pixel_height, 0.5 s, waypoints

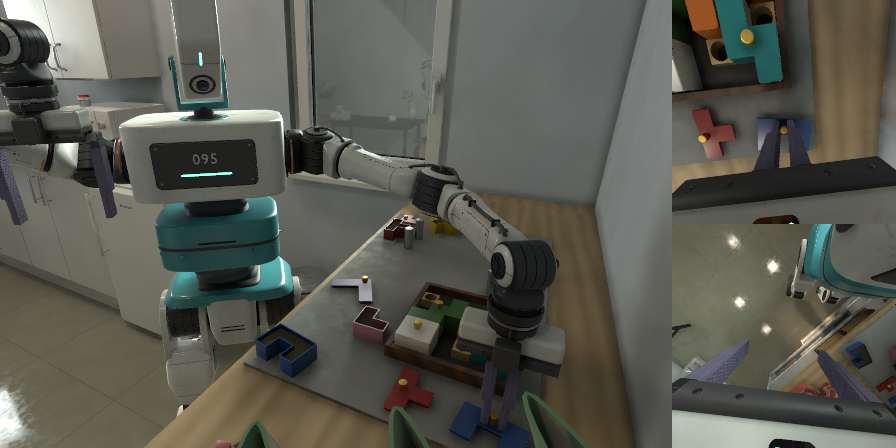R -455 233 627, 0 100 0, 98 0 18, 128. L 235 505 452, 0 100 -1, 89 0 -45, 14. Base. Camera 537, 0 38 92, 100 1 0

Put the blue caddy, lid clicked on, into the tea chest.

R065212304 L460371098500501500487 B500500500
